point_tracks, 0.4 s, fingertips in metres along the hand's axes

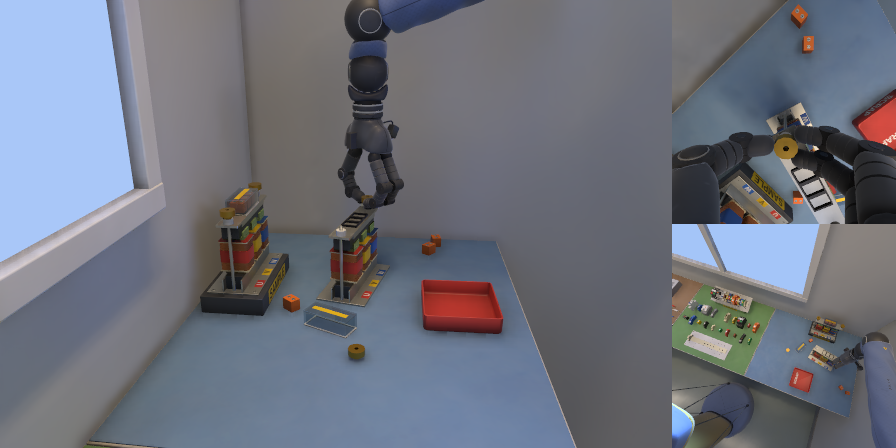R 65 -42 1101, 1 94 34, 63 26 -74, 20, tips 0 -23 159, 15 21 160, -15 19 160. Base. Camera 1322, -1 -94 -34
0: (366.5, 145.4, 1.060)
1: (359.7, 200.5, 1.115)
2: (372.7, 204.9, 1.086)
3 thumb: (0.000, -0.023, 0.159)
4 index: (0.015, 0.021, 0.160)
5 middle: (-0.015, 0.019, 0.160)
base: (0.000, 0.000, 0.000)

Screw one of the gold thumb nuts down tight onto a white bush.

0: (366.5, 145.4, 1.059)
1: (355.8, 202.2, 1.104)
2: (376.4, 203.5, 1.094)
3 thumb: (0.000, -0.024, 0.158)
4 index: (0.015, 0.022, 0.160)
5 middle: (-0.015, 0.021, 0.160)
